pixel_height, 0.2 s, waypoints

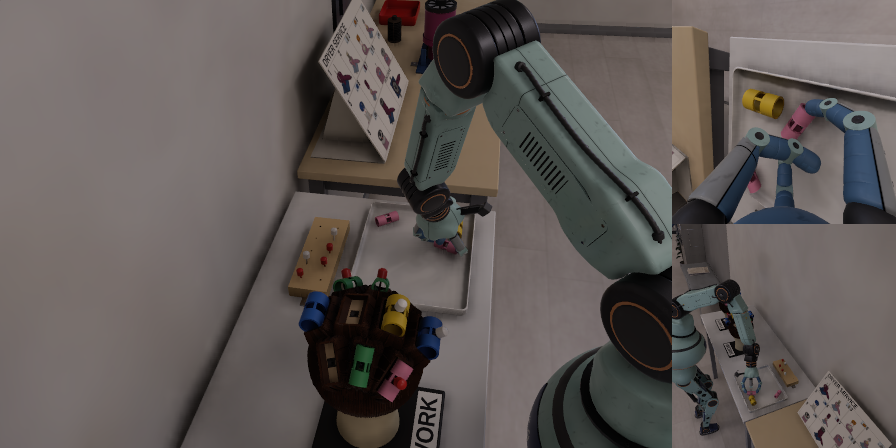R 194 867 950, 30 85 43, -50 52 -69, 52, tips 0 29 102, 32 18 146, -31 19 147. Base. Camera 867, -4 65 75, 100 5 0

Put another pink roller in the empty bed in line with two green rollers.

R449230009500500500485i496499499m504499499 B500500500
